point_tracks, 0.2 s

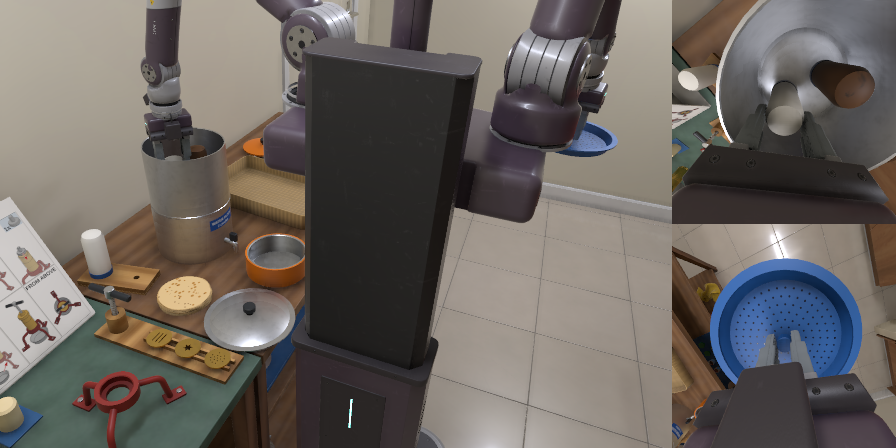R 545 -216 1208, 10 71 70, 83 33 -46, 21. L -382 -144 1230, -4 84 55, 87 -24 43, 49. Base. Camera 1579, 3 -84 -54
0: (581.8, 83.7, 1.124)
1: (561.0, 127.8, 1.217)
2: (579.2, 132.2, 1.199)
10: (166.4, 113.9, 1.165)
11: (187.8, 159.5, 1.245)
12: (158.5, 164.9, 1.216)
base: (0.000, 0.000, 0.000)

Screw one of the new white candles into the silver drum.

0: (581.6, 83.4, 1.124)
1: (561.8, 127.8, 1.216)
2: (577.9, 131.7, 1.200)
10: (165.7, 114.8, 1.165)
11: (185.7, 163.0, 1.233)
12: (160.0, 163.0, 1.228)
